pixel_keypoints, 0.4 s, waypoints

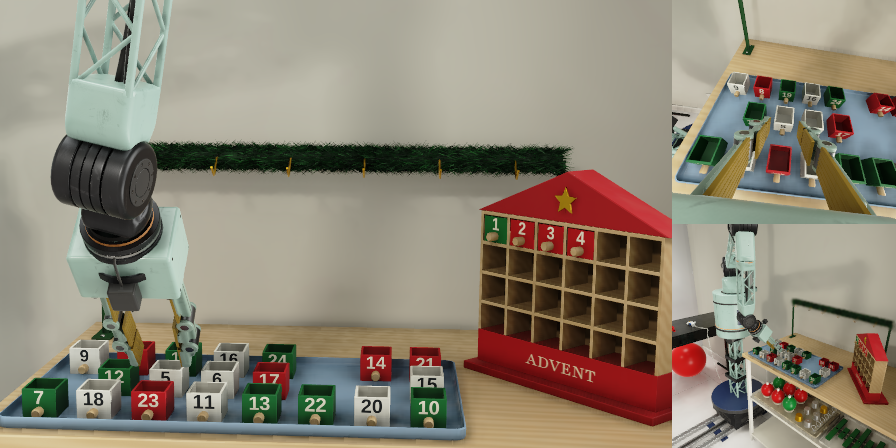R -230 160 1365, 4 63 78, 100 1 -6, 54. Base. Camera 448, 1 -99 -15

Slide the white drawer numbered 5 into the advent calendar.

R311650519300724517355726518 B500500500
